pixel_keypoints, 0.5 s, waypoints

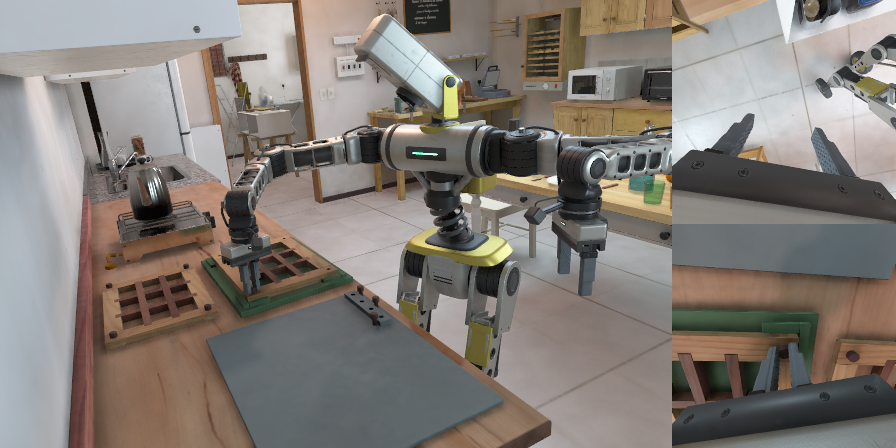R -205 151 1170, 8 95 30, -73 26 -63, 15. L 434 98 877, 10 94 32, 4 -32 95, 80. Base. Camera 544, -10 -94 -32

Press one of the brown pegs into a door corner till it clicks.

R408524499424587505407598497 L738485499723562499746597499
